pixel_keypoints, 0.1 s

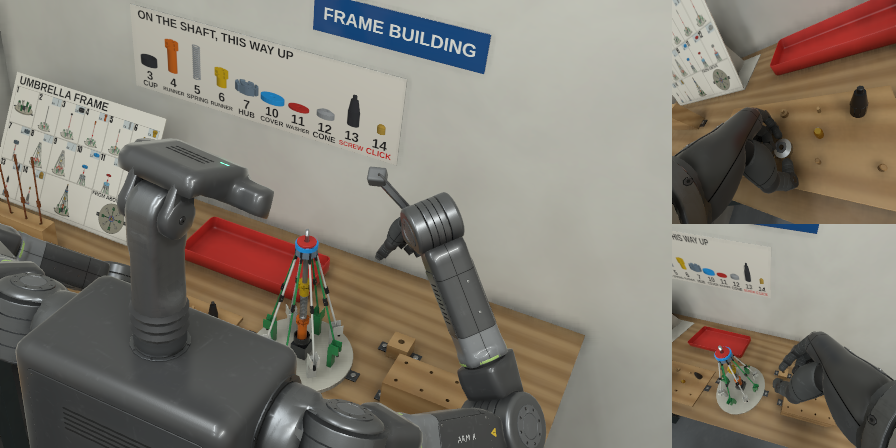R 82 40 1415, -48 52 70, 52 -48 71, 5, tips 15 32 124, 16 61 125, 6 43 74, -10 41 66, -22 40 59. L -374 199 1785, 10 80 60, 7 59 -80, 21, tips 17 -22 106, 17 -72 107, 6 -44 74, -10 -40 66, -21 -39 60. Base. Camera 1247, 6 -80 -59

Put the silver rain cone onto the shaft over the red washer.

R590476500545542499554529501t500500500i500500500m500500500r500500500l500500500 L304579501316655501318634501t500500500m500500500r500500500l500500500 B500500500
